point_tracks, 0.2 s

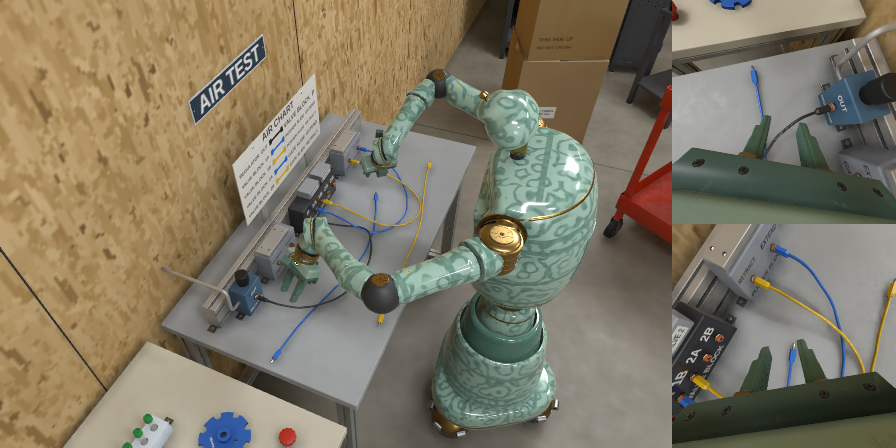R 130 -177 1878, -10 24 96, 96 -24 16, 36. L -130 193 1543, -38 83 42, -59 -56 58, 36. Base. Camera 1358, -6 -69 -72
0: (379.3, 158.7, 1.763)
1: (365.3, 173.0, 1.874)
2: (380.9, 169.3, 1.883)
10: (303.6, 257.7, 1.492)
11: (283.2, 285.5, 1.559)
12: (294.1, 298.3, 1.526)
base: (0.000, 0.000, 0.000)

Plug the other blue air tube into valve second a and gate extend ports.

0: (377.5, 165.9, 1.754)
1: (365.7, 178.9, 1.869)
2: (382.0, 176.6, 1.873)
10: (296.3, 272.0, 1.473)
11: (276.9, 302.9, 1.532)
12: (290.5, 314.3, 1.503)
